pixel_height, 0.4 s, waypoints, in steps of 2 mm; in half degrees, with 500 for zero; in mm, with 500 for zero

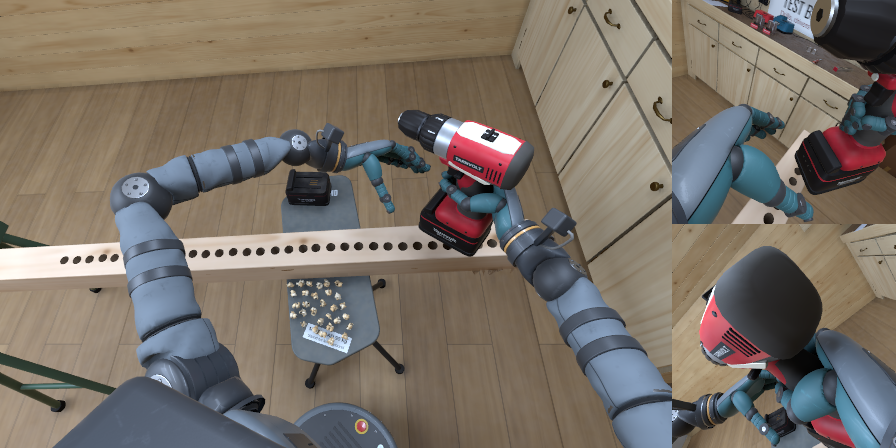R 130 514 359, -86 17 48, 49 1 87, 0, tips 13 41 119, 17 56 122, 5 46 121, -12 51 120, -28 64 108. L 75 592 405, 64 57 -52, -63 0 -78, 96, tips 15 10 124, 21 -103 125, 4 -104 125, -13 -105 122, -28 -103 103. Camera 1706, -9 87 49, 99 10 0

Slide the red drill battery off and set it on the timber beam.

R445177601500499498500t506529484i503484494m500496498r500498499l500499500 L405185558500500500500t500500501i500498500l500500500
